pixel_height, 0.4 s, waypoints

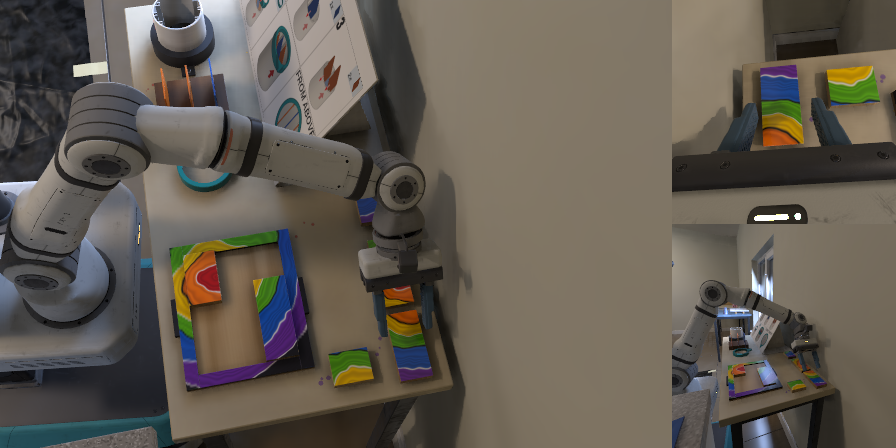R 146 1085 356, 14 75 -65, -98 1 -20, 56. Camera 1138, 4 90 43, 100 -4 0

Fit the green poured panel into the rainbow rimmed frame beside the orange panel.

R409339031499499501500
